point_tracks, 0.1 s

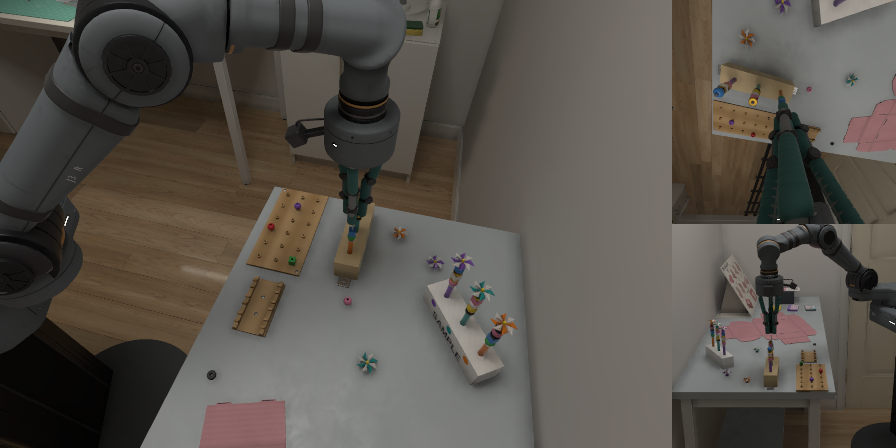R 30 -22 648, -2 64 77, 71 55 -44, 13. Base. Camera 647, 1 -64 -77
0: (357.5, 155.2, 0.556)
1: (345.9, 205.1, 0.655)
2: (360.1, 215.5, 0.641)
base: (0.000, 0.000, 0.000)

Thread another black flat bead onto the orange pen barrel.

0: (357.4, 159.1, 0.562)
1: (348.6, 209.9, 0.658)
2: (357.1, 216.2, 0.650)
